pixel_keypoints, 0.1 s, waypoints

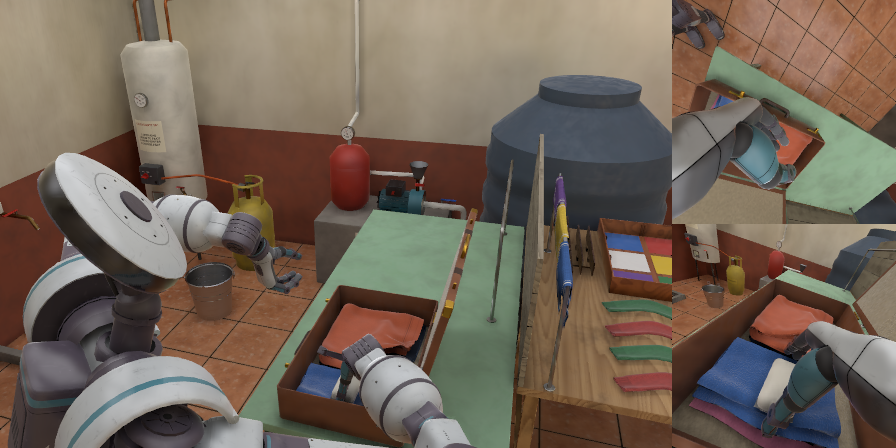R 33 431 1496, -23 82 53, 33 -44 83, 119, tips 22 -12 152, 30 128 154, 6 128 155. L -118 120 1562, 68 -4 73, 19 -96 -23, 36, tips 21 -30 153, 29 -86 154, 6 -86 155. Base. Camera 1114, -2 -90 -44

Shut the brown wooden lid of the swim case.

R523679493503753493518701493t500500500i500500500m500500500 L425568500459546499456577500t500500500i500500500m500500500 B500500500
